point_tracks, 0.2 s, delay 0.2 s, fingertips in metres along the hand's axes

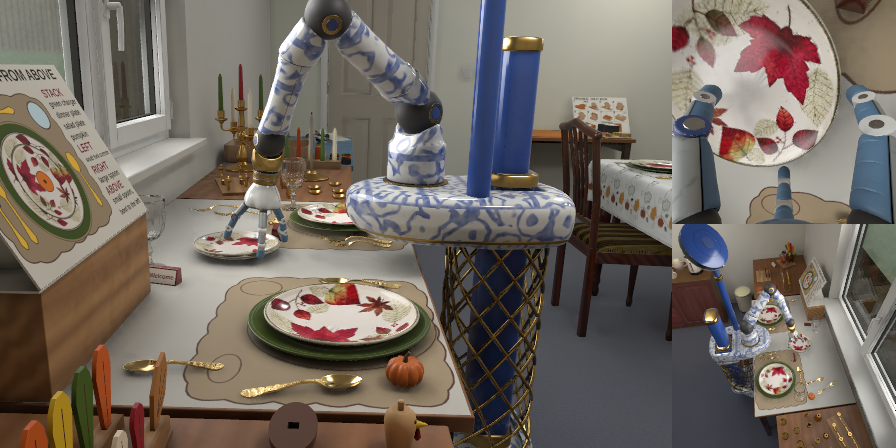R -193 42 1487, -15 94 29, 94 23 -26, 142, tips 0 -82 147, 71 41 146, -71 41 147. Base. Camera 457, 2 -97 -25
0: (262.4, 193.4, 1.452)
1: (227.4, 232.4, 1.508)
2: (286.9, 247.9, 1.466)
3 thumb: (0.000, -0.082, 0.147)
4 index: (0.071, 0.041, 0.146)
5 middle: (-0.071, 0.041, 0.147)
base: (0.000, 0.000, 0.000)

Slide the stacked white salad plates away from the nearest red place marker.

0: (250.1, 193.9, 1.463)
1: (215.7, 232.6, 1.518)
2: (274.5, 248.1, 1.477)
3 thumb: (0.000, -0.082, 0.146)
